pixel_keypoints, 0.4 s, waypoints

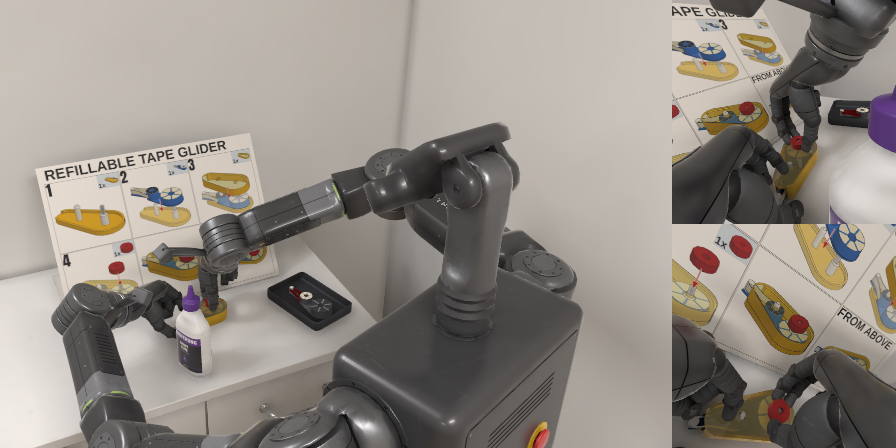R -237 143 1415, -6 86 51, -26 -50 82, 18, tips 14 29 124, 24 62 125, 6 62 125, -10 40 58, -21 40 53. L -283 181 1363, 51 62 59, -9 72 -68, 19, tips 15 -23 124, 15 -71 125, 6 -44 74, -10 -40 66, -21 -39 60. Camera 894, 5 -86 -51

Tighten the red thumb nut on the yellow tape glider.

R372532499372618501378604498t500500500i500501500m500501501r501500500l500500500 L302594502343662503347640500t500500500i500504499m499500500r500500500l500500500
